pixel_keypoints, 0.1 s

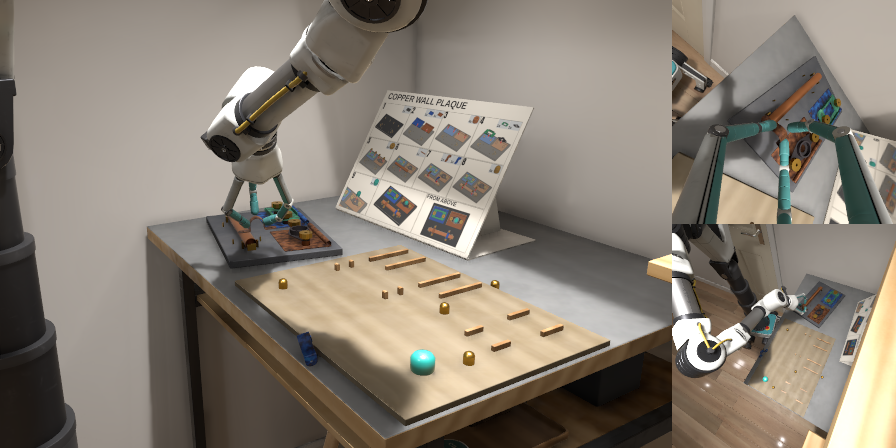R -144 -13 1153, -11 56 82, 74 -51 44, 21, tips 0 -20 200, 11 6 198, -16 10 200. Base. Camera 406, -1 -96 -29

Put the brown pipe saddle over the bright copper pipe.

R410411568404475565414465559t500505499i500500500m505494498 B500500500
